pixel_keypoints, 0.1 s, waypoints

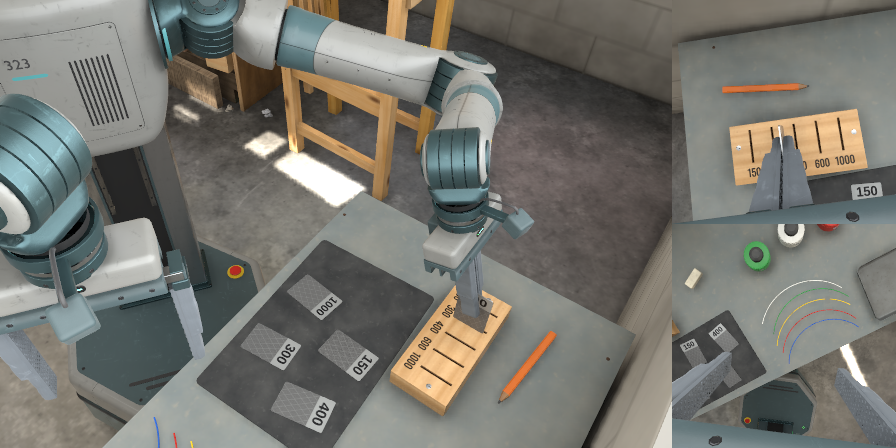R -204 133 582, 0 66 75, -95 23 -20, 128. L 197 118 880, 22 76 62, -60 60 -53, 1. Camera 849, 0 -66 -75

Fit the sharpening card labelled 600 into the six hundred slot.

R249597501364674500209737501 L606578479611675480619657483
